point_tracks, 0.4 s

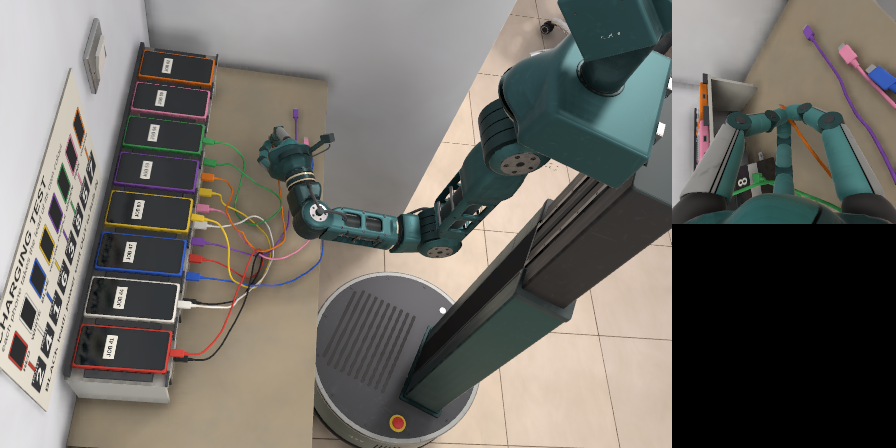R -137 -178 1406, -40 -47 79, -2 86 51, 0, tips 0 -4 149, 9 5 152, -9 5 152. Base. Camera 1228, 17 -47 -87
0: (291.3, 163.2, 1.312)
1: (272.2, 137.0, 1.401)
2: (272.4, 145.6, 1.412)
3: (0.000, -0.004, 0.149)
4: (0.009, 0.005, 0.152)
5: (-0.009, 0.005, 0.152)
base: (0.000, 0.000, 0.000)

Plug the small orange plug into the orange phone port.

0: (304.6, 132.2, 1.349)
1: (272.3, 108.9, 1.421)
2: (271.0, 117.5, 1.430)
3: (0.000, 0.000, 0.147)
4: (-0.007, -0.004, 0.142)
5: (0.006, -0.003, 0.143)
